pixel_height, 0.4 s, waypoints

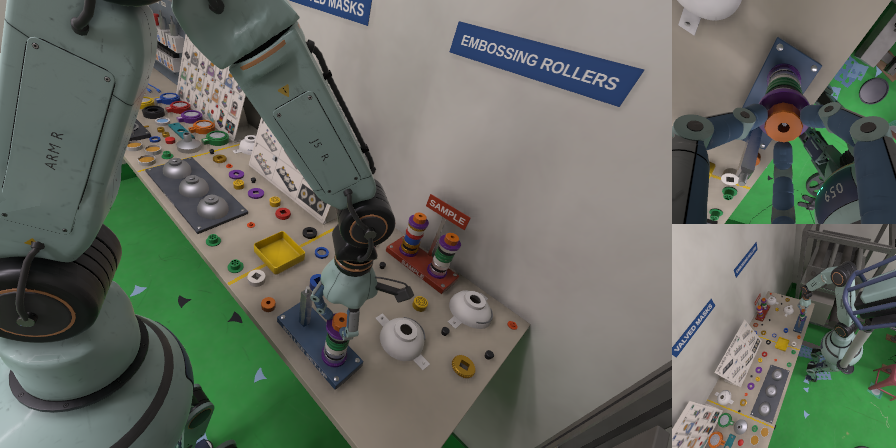R 71 523 351, 1 100 0, -74 1 -67, 33, tips 0 -25 146, 20 13 146, -22 11 146. Base. Camera 678, 7 65 76, 99 -11 0

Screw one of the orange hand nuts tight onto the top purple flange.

R341317156499400500510t500495500i506502500m497502500
